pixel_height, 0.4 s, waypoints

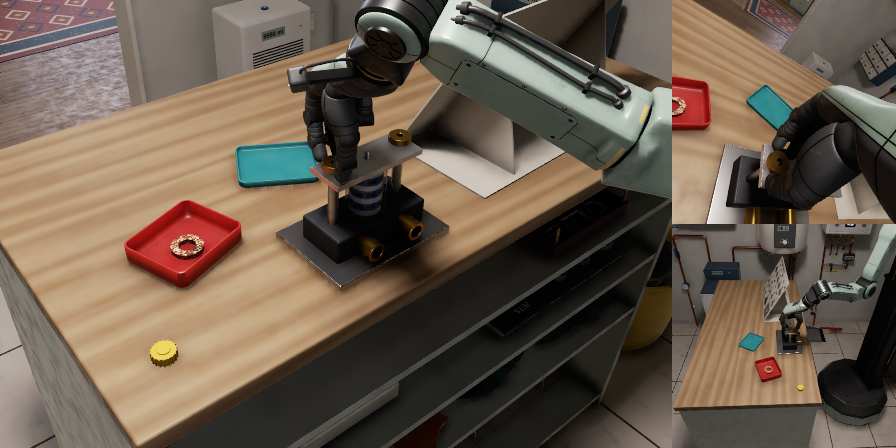R 10 479 737, 1 100 0, -32 0 95, 30, tips 20 31 148, 32 80 150, 8 80 149, -14 51 67. Camera 628, 1 62 79, 100 -2 0

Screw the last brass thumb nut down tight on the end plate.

R334158148499437501501t500500500i499501500m500500500r501497511
